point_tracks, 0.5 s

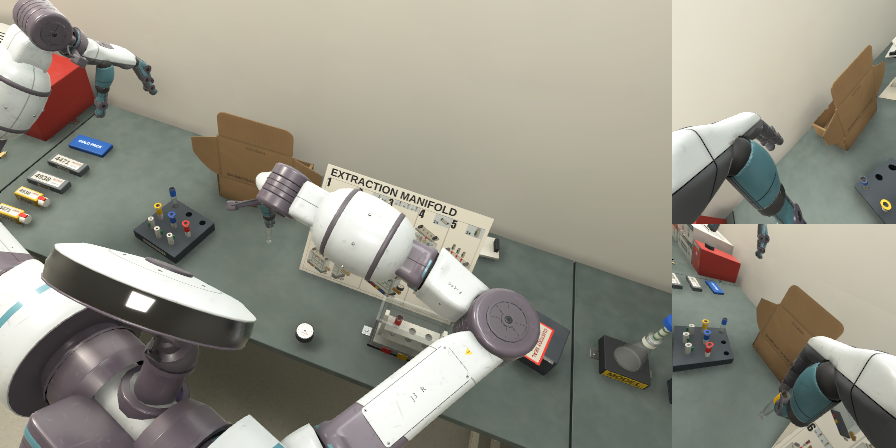R -159 -19 1123, -12 60 79, -15 -80 59, 0, tips 21 44 153, 24 73 155, 9 56 79. L -516 -308 1163, -11 64 76, -61 56 -56, 119, tips 21 14 152, 30 -130 154, 6 -130 154. Camera 1063, 11 -64 -76
0: (268.1, 181.1, 1.029)
1: (268.1, 218.5, 1.117)
2: (267.6, 211.7, 1.129)
3: (0.021, 0.044, 0.153)
4: (0.024, 0.073, 0.155)
5: (0.009, 0.056, 0.079)
10: (112.9, 53.0, 1.072)
11: (99.8, 109.7, 1.124)
12: (148.5, 86.5, 1.202)
13: (0.021, 0.014, 0.152)
14: (0.030, -0.130, 0.154)
15: (0.006, -0.130, 0.154)

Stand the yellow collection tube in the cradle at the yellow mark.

0: (318.1, 199.4, 0.982)
1: (313.9, 237.2, 1.070)
2: (311.6, 230.3, 1.081)
3: (0.023, 0.062, 0.147)
4: (0.027, 0.054, 0.148)
10: (113.0, 53.1, 1.072)
11: (99.7, 109.7, 1.124)
12: (148.5, 86.6, 1.202)
